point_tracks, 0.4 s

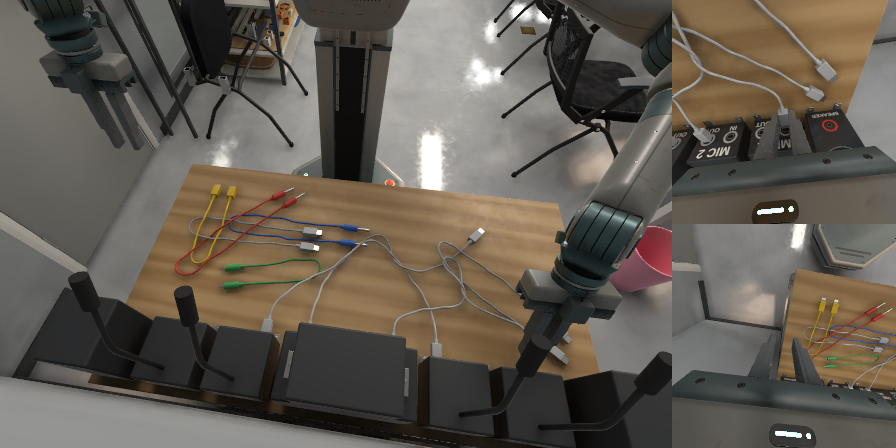R -420 -167 676, -2 66 75, 99 11 -7, 30. L 358 229 610, -6 84 54, 99 12 -7, 17. Base. Camera 693, 0 -52 -85
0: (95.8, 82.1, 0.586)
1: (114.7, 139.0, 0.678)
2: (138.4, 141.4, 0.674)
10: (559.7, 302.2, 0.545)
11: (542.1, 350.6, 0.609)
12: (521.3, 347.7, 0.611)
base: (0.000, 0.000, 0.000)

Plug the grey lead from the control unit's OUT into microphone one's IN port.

0: (95.7, 82.2, 0.586)
1: (114.7, 139.1, 0.678)
2: (138.3, 141.4, 0.674)
10: (559.6, 308.8, 0.540)
11: (537.2, 356.1, 0.605)
12: (525.7, 354.4, 0.606)
